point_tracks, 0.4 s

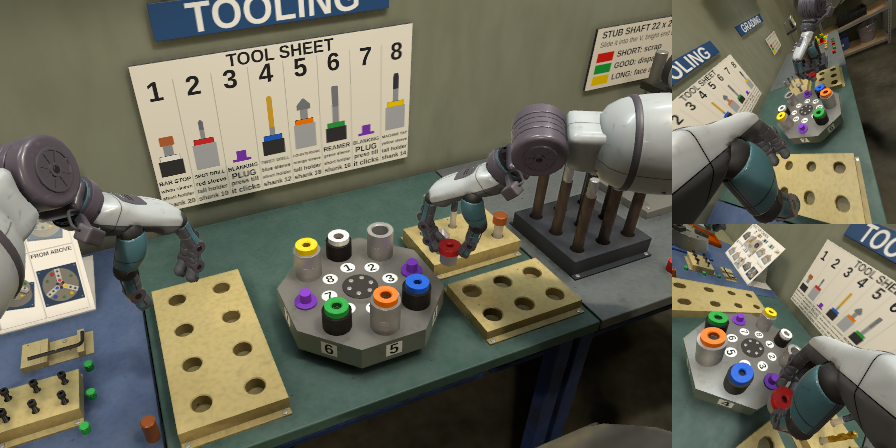R 205 35 1013, 5 82 57, -83 -28 48, 32, tips 22 32 153, 34 84 155, 9 85 154. L -243 83 804, 3 82 57, -59 48 -65, 56, tips 21 -20 153, 34 -96 155, 9 -96 155. Base. Camera 766, -4 -82 -57
0: (454.8, 184.7, 0.945)
1: (463.4, 246.9, 1.000)
2: (436.6, 238.3, 1.025)
3: (0.022, 0.032, 0.153)
4: (0.034, 0.084, 0.155)
5: (0.009, 0.085, 0.154)
10: (144.8, 211.2, 0.735)
11: (141.8, 296.5, 0.779)
12: (184.1, 267.3, 0.828)
13: (0.021, -0.020, 0.153)
14: (0.034, -0.096, 0.155)
15: (0.009, -0.096, 0.155)
base: (0.000, 0.000, 0.000)

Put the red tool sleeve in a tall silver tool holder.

0: (401.2, 154.3, 0.978)
1: (408.7, 214.9, 1.038)
2: (390.8, 209.3, 1.055)
3: (0.023, 0.055, 0.147)
4: (0.032, 0.071, 0.151)
5: (0.008, 0.073, 0.150)
10: (144.8, 211.1, 0.734)
11: (141.8, 296.5, 0.778)
12: (184.1, 267.2, 0.827)
15: (0.009, -0.097, 0.155)
